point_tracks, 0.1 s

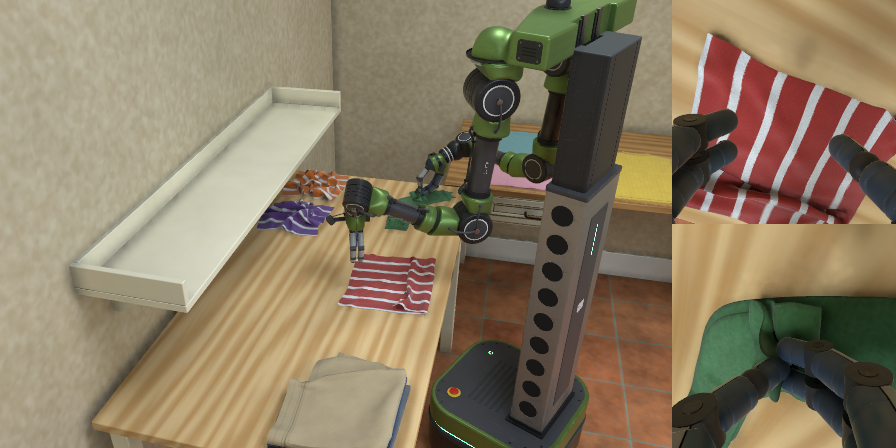R 327 -128 2434, -44 83 33, 85 26 46, 0, tips 0 -5 145, 12 4 147, -12 4 147. L 58 79 1920, 2 86 51, -6 -50 86, 60, tips 0 39 145, 12 -38 147, -12 -38 147. Base. Camera 1182, -2 -86 -51
0: (437.3, 161.7, 2.394)
1: (419.6, 188.4, 2.429)
2: (423.7, 189.9, 2.439)
3: (0.000, -0.005, 0.145)
4: (0.012, 0.004, 0.147)
5: (-0.012, 0.004, 0.147)
10: (354.3, 214.7, 1.859)
11: (353.3, 242.5, 1.955)
12: (355.7, 257.0, 1.886)
13: (0.000, 0.039, 0.145)
14: (0.012, -0.038, 0.147)
15: (-0.012, -0.038, 0.147)
base: (0.000, 0.000, 0.000)

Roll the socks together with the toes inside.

0: (441.0, 160.6, 2.396)
1: (423.0, 187.2, 2.429)
2: (427.1, 188.8, 2.439)
3: (0.000, 0.021, 0.130)
4: (0.012, -0.017, 0.136)
5: (-0.012, -0.018, 0.136)
10: (354.2, 214.7, 1.859)
11: (353.3, 242.5, 1.955)
12: (355.7, 257.1, 1.885)
14: (0.012, -0.039, 0.147)
